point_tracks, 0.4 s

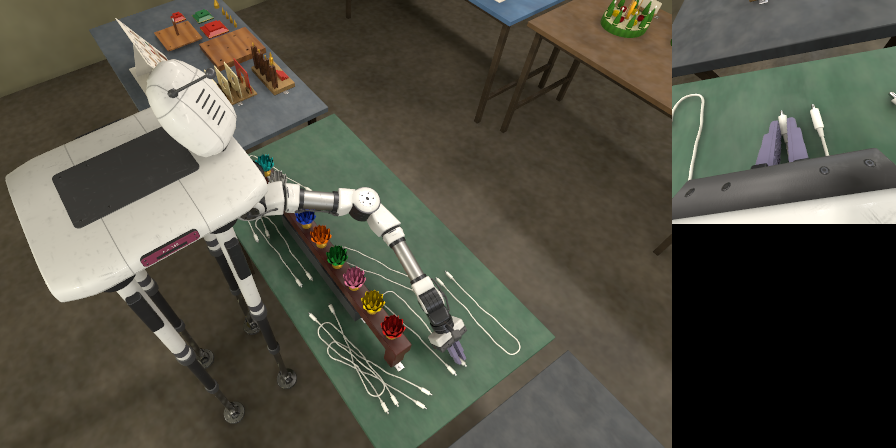R 388 421 1441, 46 85 26, -78 53 -35, 11. Base. Camera 2248, -2 -57 -82
0: (443.5, 326.8, 1.410)
1: (461.9, 353.9, 1.446)
2: (455.3, 360.0, 1.436)
base: (0.000, 0.000, 0.000)

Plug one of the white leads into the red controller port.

0: (443.4, 316.0, 1.386)
1: (461.3, 345.5, 1.417)
2: (456.3, 349.3, 1.412)
